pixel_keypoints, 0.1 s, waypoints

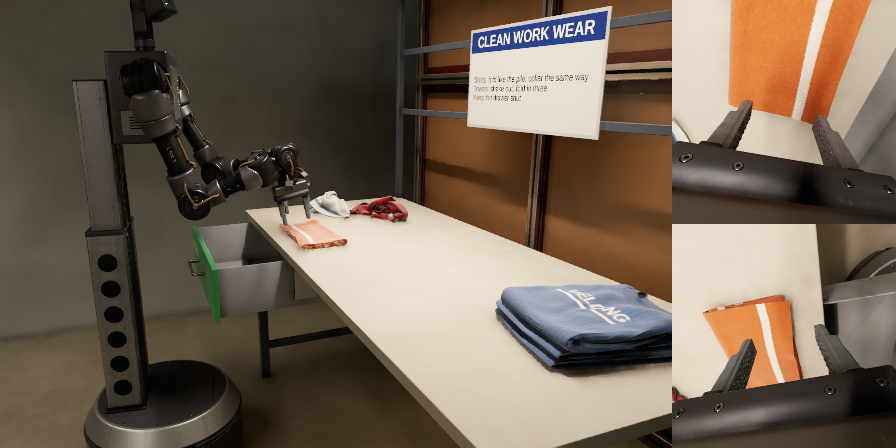R -131 -19 1782, 19 93 31, -91 28 -29, 70. L -145 -59 2023, 12 95 28, -93 21 -32, 72. Base. Camera 1340, -1 -97 -24

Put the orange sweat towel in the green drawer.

R475452521492499519464507516 L461437506451487504477481506 B500500500
